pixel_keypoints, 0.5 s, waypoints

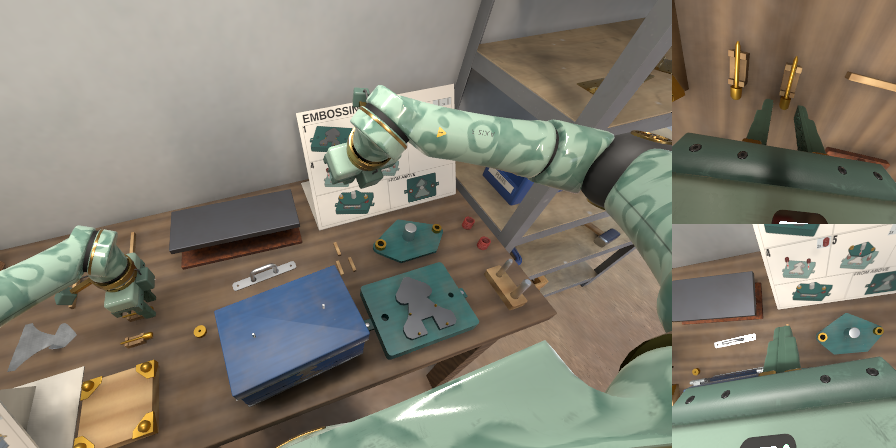R 23 -89 599, -20 18 96, 92 -31 25, 0. L -407 177 688, 0 63 78, -32 -73 60, 29. Base. Camera 1500, 0 -62 -78

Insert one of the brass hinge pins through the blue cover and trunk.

R529391500 L289582513316608511316638512 B500500500
